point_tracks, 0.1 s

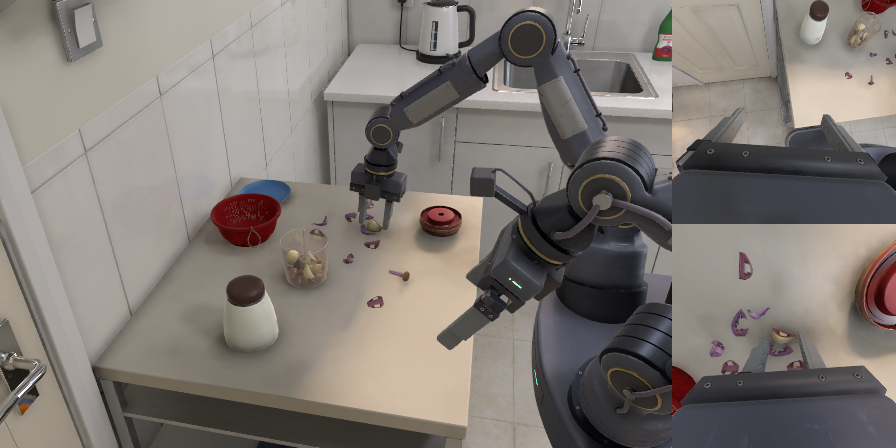R 84 -8 1330, -6 83 56, 93 25 -27, 44. L 150 94 705, -46 60 65, 43 -50 76, 110. Base. Camera 1610, -3 -85 -53
0: (378.5, 171.4, 1.263)
1: (359.6, 215.7, 1.339)
2: (387.1, 222.8, 1.322)
10: (534.1, 244.1, 0.627)
11: (478.2, 272.4, 0.755)
12: (448.1, 339.3, 0.656)
base: (0.000, 0.000, 0.000)

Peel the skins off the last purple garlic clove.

0: (378.5, 175.8, 1.270)
1: (359.7, 219.7, 1.345)
2: (387.0, 226.8, 1.328)
10: (533.9, 244.2, 0.627)
11: (478.0, 272.4, 0.755)
12: (448.0, 339.4, 0.656)
